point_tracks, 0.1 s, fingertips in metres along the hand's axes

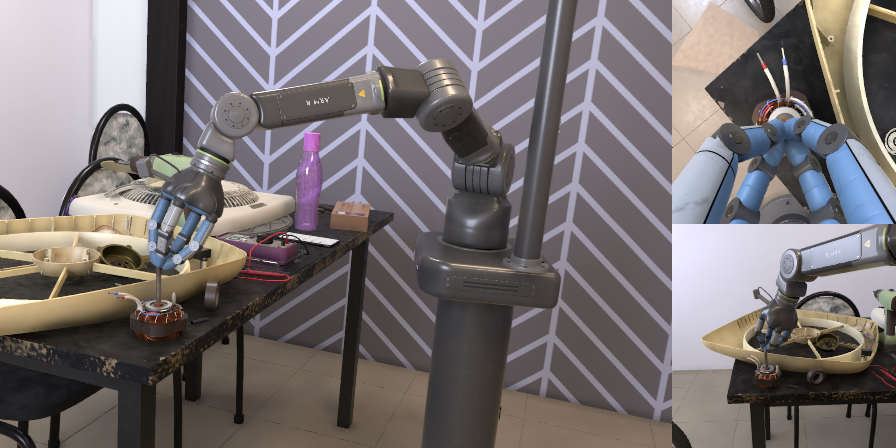R -272 54 1084, -44 90 -5, 14 12 98, 0, tips 0 -8 148, 9 0 148, 1 8 148, -8 1 148. Camera 426, 8 -98 -21
0: (196.7, 189.1, 1.090)
1: (160.5, 256.6, 1.074)
2: (165.5, 257.5, 1.094)
3 thumb: (0.000, -0.008, 0.148)
4 index: (0.009, 0.000, 0.148)
5 middle: (0.001, 0.008, 0.148)
6 ring: (-0.008, 0.001, 0.148)

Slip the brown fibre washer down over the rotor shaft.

0: (191.0, 187.2, 1.085)
1: (159.4, 257.1, 1.074)
2: (164.6, 257.4, 1.094)
3 thumb: (0.000, 0.006, 0.140)
4 index: (-0.011, 0.000, 0.136)
5 middle: (0.000, -0.012, 0.136)
6 ring: (0.012, 0.000, 0.136)
